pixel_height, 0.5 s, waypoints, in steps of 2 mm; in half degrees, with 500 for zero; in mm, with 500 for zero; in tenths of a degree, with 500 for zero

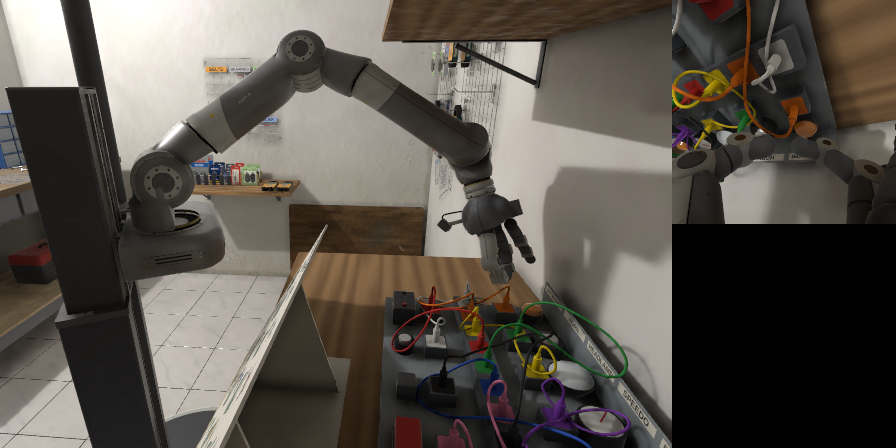R 344 367 690, 27 89 -36, 57 15 81, 16, tips 0 -21 158, 30 124 157, 0 18 160, -30 125 157. Base. Camera 1336, 0 34 94, 100 0 0

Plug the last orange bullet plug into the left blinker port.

R504266498499507478523t500488501i500500500m500512500r500500500 B500500500
